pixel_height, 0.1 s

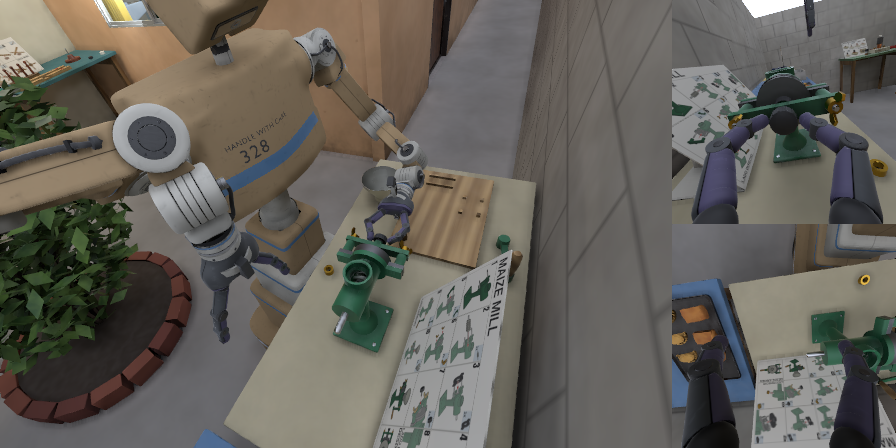R -205 455 277, 0 100 0, 58 0 81, 126, tips 0 -74 146, 0 74 147. L 25 589 504, -43 0 -90, -89 16 43, 35, tips 0 26 146, 0 -26 146. Base. Camera 754, -10 72 69, 99 14 0

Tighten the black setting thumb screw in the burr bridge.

R255299298500500500500t500500500i500500500 L380237165500500501501t500500500i500500500 B500500500
